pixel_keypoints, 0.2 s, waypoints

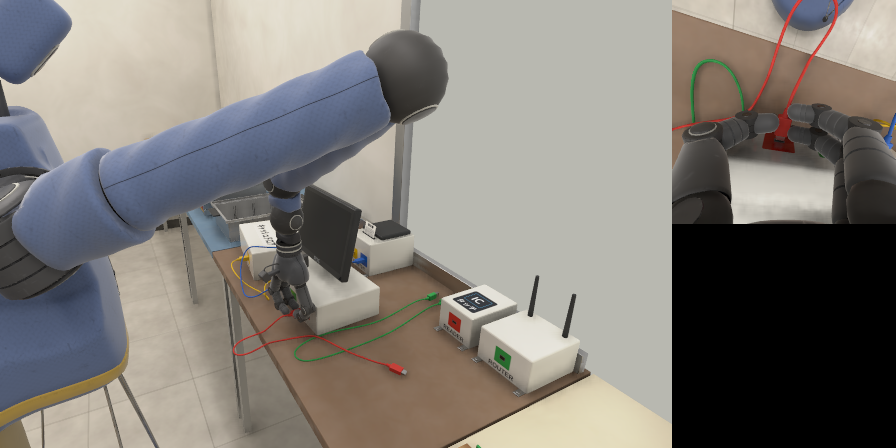R -106 227 1093, 2 91 41, -63 -30 71, 9, tips 0 -17 158, 15 13 159, -15 16 160. Base. Camera 658, 0 -93 -37

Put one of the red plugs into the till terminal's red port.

R455571502461635505456630499t500509495i500495496m500492496 B500500500
